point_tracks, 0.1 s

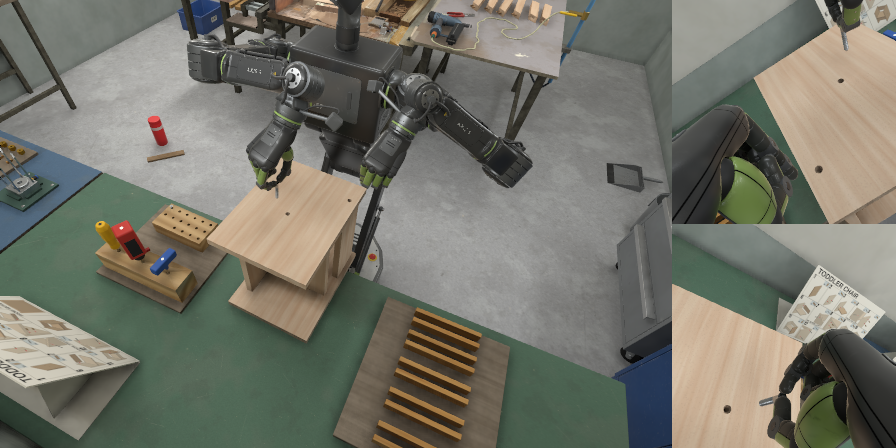R -133 -86 818, -6 61 79, -67 56 -48, 0, tips 18 36 106, 19 55 108, 7 45 65, -10 42 58, -22 41 52. L 68 -101 873, -24 53 81, 52 -64 57, 0, tips 21 -44 80, 18 -48 125, 7 -44 74, -10 -40 67, -22 -39 59. Base. Camera 1778, 6 -64 -77
0: (269.9, 140.5, 0.724)
1: (277.9, 181.3, 0.823)
2: (271.0, 185.9, 0.814)
3: (0.018, 0.036, 0.106)
4: (0.019, 0.055, 0.108)
5: (0.007, 0.045, 0.065)
6: (-0.010, 0.042, 0.058)
7: (-0.022, 0.041, 0.052)
10: (381.3, 143.6, 0.775)
11: (366.1, 177.4, 0.878)
12: (362.0, 182.3, 0.867)
13: (0.021, -0.044, 0.080)
14: (0.018, -0.048, 0.125)
15: (0.007, -0.044, 0.074)
16: (-0.010, -0.040, 0.067)
17: (-0.022, -0.039, 0.059)
base: (0.000, 0.000, 0.000)

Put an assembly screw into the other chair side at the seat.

0: (280.2, 152.9, 0.736)
1: (287.6, 192.2, 0.834)
2: (280.5, 196.7, 0.825)
3: (0.017, 0.039, 0.105)
4: (0.019, 0.051, 0.106)
7: (-0.021, 0.041, 0.053)
10: (381.8, 144.2, 0.775)
11: (366.5, 177.8, 0.878)
12: (362.4, 182.7, 0.867)
13: (0.021, -0.045, 0.081)
14: (0.017, -0.048, 0.124)
16: (-0.010, -0.040, 0.066)
17: (-0.022, -0.039, 0.060)
